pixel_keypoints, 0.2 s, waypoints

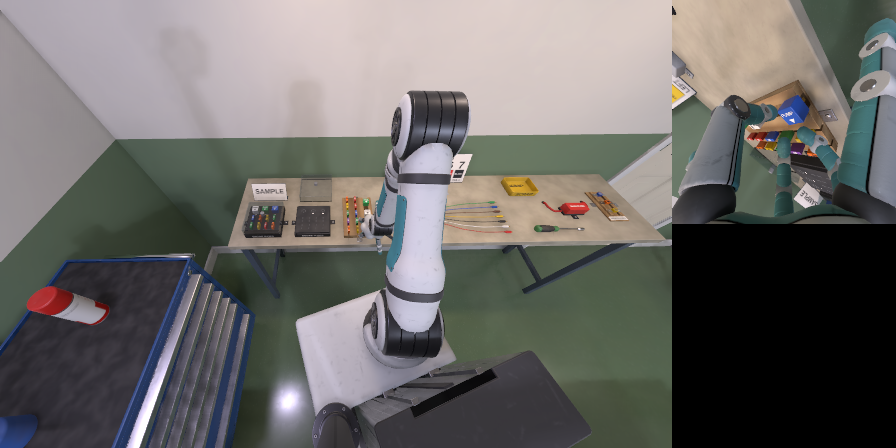R 151 16 983, 0 6 100, -100 4 0, 35, tips 0 -26 145, 110 -35 132, 15 21 145, -15 20 145, -109 -35 133. Base. Camera 1723, 0 -58 -81

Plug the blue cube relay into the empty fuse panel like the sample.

R538494501541504499526504498t500496502i503499498m502504501r498504501l496499497 B500500500
